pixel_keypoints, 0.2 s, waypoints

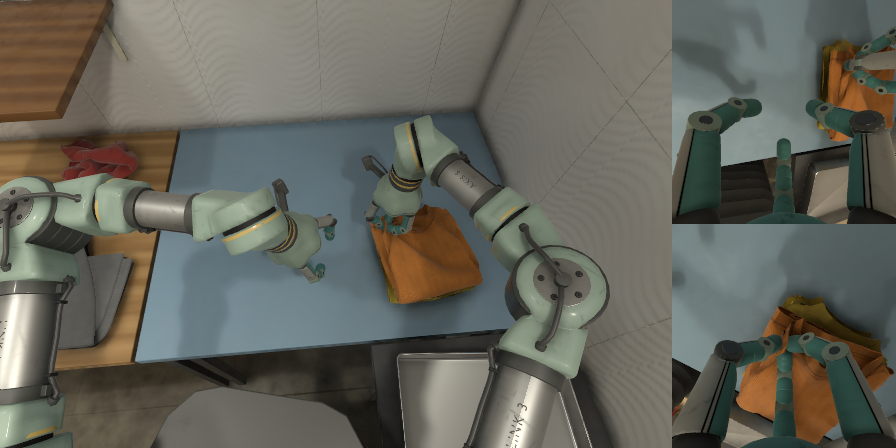R 108 0 758, -10 53 84, 98 -10 18, 3, tips 0 -10 145, 8 6 144, -8 6 144. L -38 47 661, 30 22 93, 69 -72 -5, 54, tips 0 35 146, 31 -18 147, -30 -18 147. Base. Camera 729, 0 -52 -86

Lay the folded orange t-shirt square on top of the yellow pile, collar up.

R562443504538496501558493507t500525482i470482472m530482473 L452518500t500501500i500500500m500500500 B500500500
